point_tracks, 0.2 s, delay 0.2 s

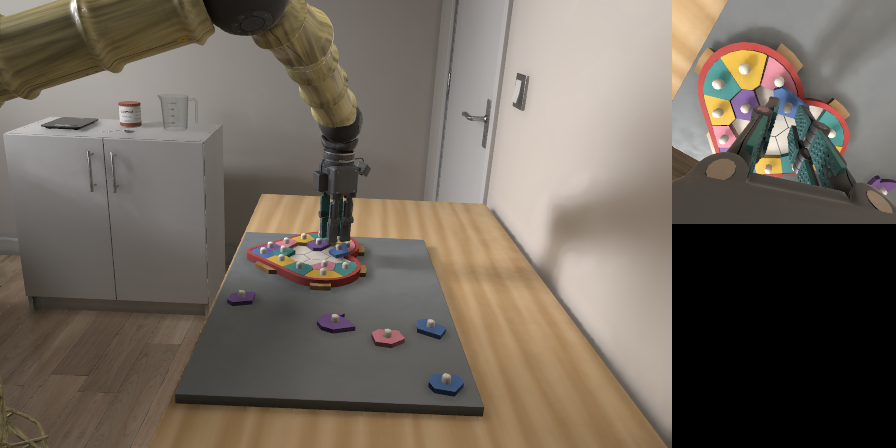R -2 15 1260, -5 94 33, 42 32 -85, 23. Base. Camera 1310, 4 -94 -33
0: (337.0, 174.6, 1.221)
1: (329.8, 226.7, 1.278)
2: (338.4, 233.5, 1.242)
base: (0.000, 0.000, 0.000)

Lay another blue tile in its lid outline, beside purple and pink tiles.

0: (338.0, 176.0, 1.219)
1: (330.8, 228.1, 1.277)
2: (339.4, 235.0, 1.241)
